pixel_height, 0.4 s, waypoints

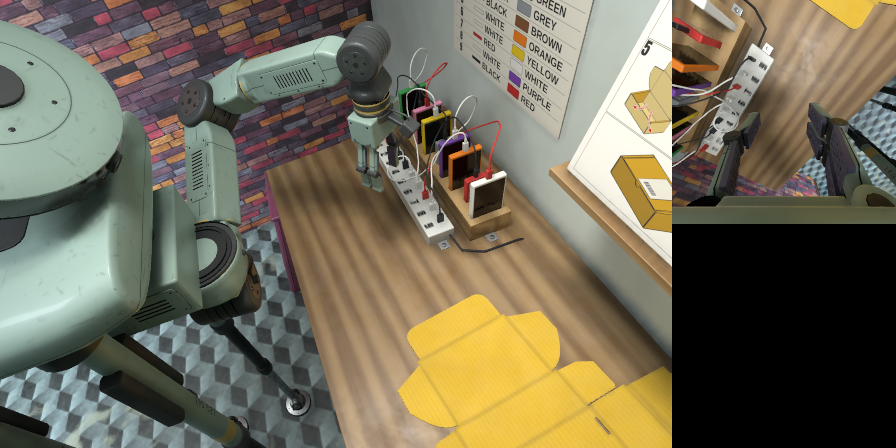R -24 568 607, 0 100 0, -62 0 -78, 60. Base. Camera 798, -16 75 64, 98 20 0

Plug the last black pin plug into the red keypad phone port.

done
